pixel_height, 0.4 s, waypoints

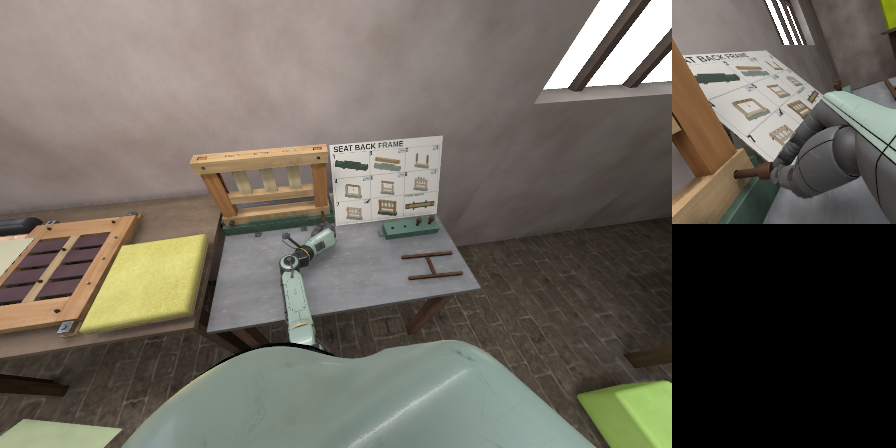R -50 755 631, 1 38 92, 96 -26 9, 0, tips 19 48 149, 22 62 150, 8 53 83, -13 50 73. Base. Head -40 50. Camera 833, 0 77 64, 100 0 0

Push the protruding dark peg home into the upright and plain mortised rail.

R323221079500500500500t506541479i509457475m500500496r500501497 B500500500 E501500
